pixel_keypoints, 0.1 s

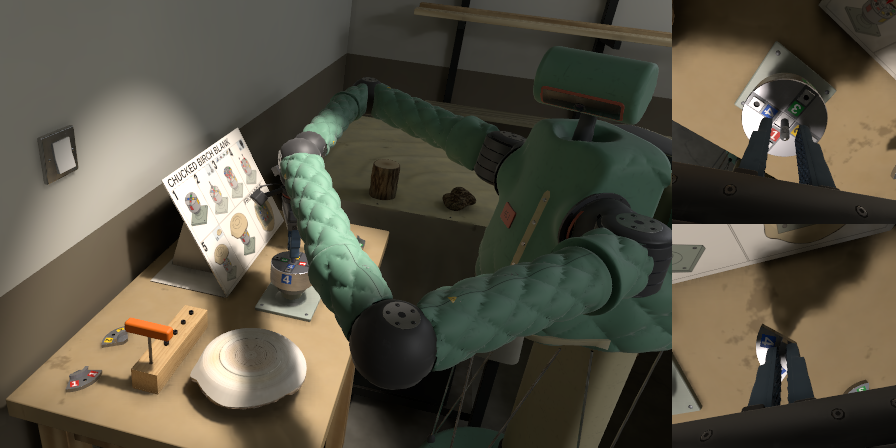R -89 -1 1450, -11 89 45, 21 -42 88, 8. L -94 54 1206, -9 89 45, -19 -46 87, 26. Camera 739, 10 -89 -45

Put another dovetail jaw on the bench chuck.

R467431457462498460464494456 L453450485449518486451533486
